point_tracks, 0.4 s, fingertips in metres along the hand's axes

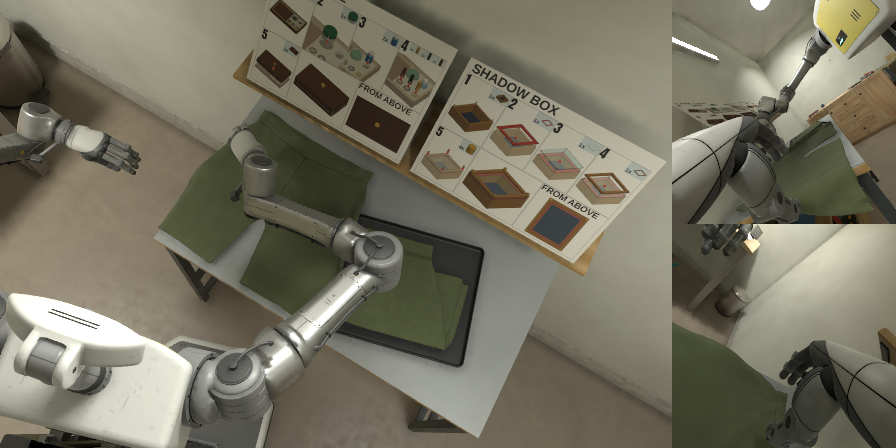R -226 -189 1530, 11 1 99, -57 -82 7, 63, tips 12 11 134, 25 90 135, 6 91 135, -11 91 131. L -556 -146 1505, 55 46 70, -78 -2 63, 64, tips 12 -11 134, 25 -91 135, 7 -91 136, -12 -91 132. Base. Camera 2322, 8 -34 -94
0: (237.1, 145.5, 1.411)
1: (258.6, 164.6, 1.527)
2: (241.0, 139.4, 1.533)
3 thumb: (0.012, 0.011, 0.134)
4 index: (0.025, 0.090, 0.135)
5 middle: (0.006, 0.091, 0.135)
6 ring: (-0.011, 0.091, 0.131)
10: (83.2, 141.4, 1.421)
11: (113.7, 167.8, 1.531)
12: (131.3, 166.6, 1.479)
13 thumb: (0.012, -0.011, 0.134)
14 index: (0.025, -0.091, 0.135)
15 middle: (0.007, -0.091, 0.136)
16 ring: (-0.012, -0.091, 0.132)
base: (0.000, 0.000, 0.000)

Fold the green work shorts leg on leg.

0: (238.1, 151.5, 1.441)
1: (259.2, 169.8, 1.557)
2: (241.9, 144.9, 1.563)
3 thumb: (0.012, 0.012, 0.134)
5 middle: (0.006, 0.090, 0.135)
10: (87.6, 147.4, 1.452)
11: (117.1, 172.8, 1.562)
12: (134.5, 171.9, 1.510)
